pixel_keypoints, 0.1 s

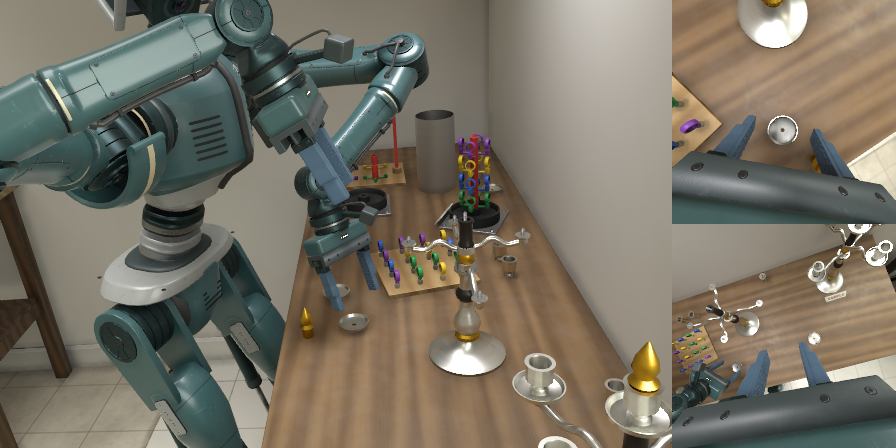R 4 -47 722, 51 80 32, -11 43 -90, 42. L 34 122 1102, 33 93 16, -72 36 -59, 76. Base. Camera 1439, -10 -91 -41

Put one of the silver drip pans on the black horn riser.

R446304500 L494513504497624503535590503
